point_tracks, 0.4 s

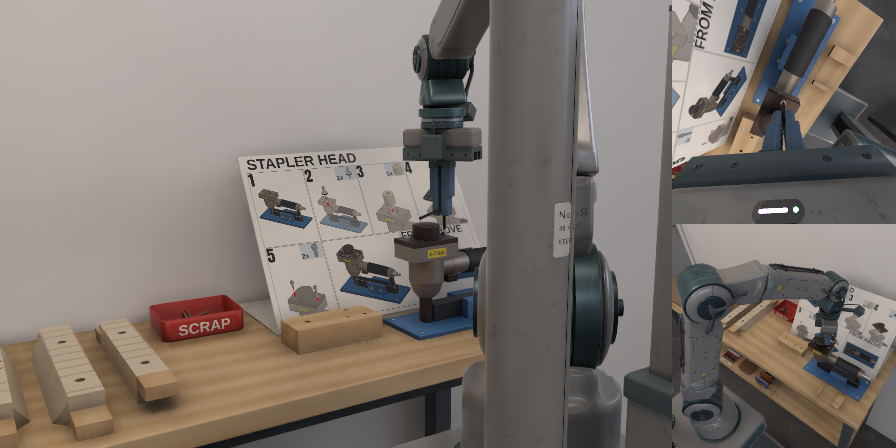R 164 -25 1075, 3 99 17, 86 6 -50, 3. Camera 355, -3 -98 -18
0: (441.0, 127.8, 1.055)
1: (434.3, 206.2, 1.081)
2: (448.6, 206.9, 1.069)

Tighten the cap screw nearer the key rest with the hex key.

0: (441.8, 129.2, 1.055)
1: (435.6, 207.8, 1.078)
2: (448.8, 208.0, 1.071)
